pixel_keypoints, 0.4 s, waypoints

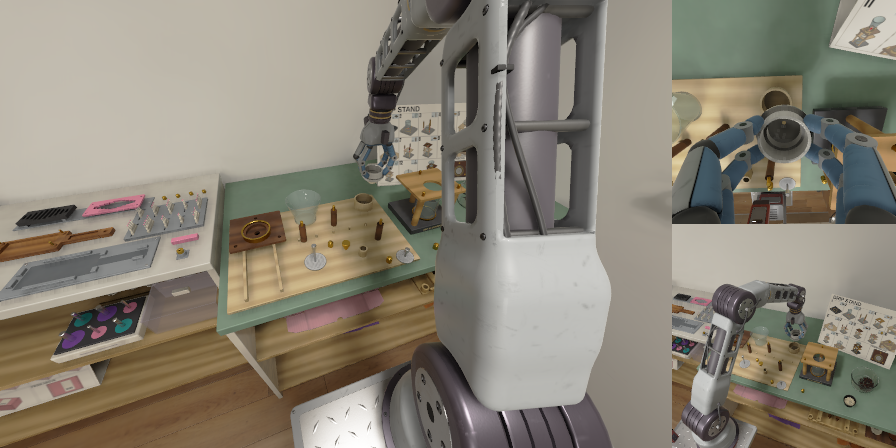R 118 -172 709, 0 73 68, 95 -21 22, 42, tips 19 -29 146, 18 29 146, -18 29 146, -18 -29 146. Head -18 43. Camera 1313, 0 -74 -68

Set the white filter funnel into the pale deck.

R578338420561405430575401427t500515496i500476493m500476493r500524493 E499500
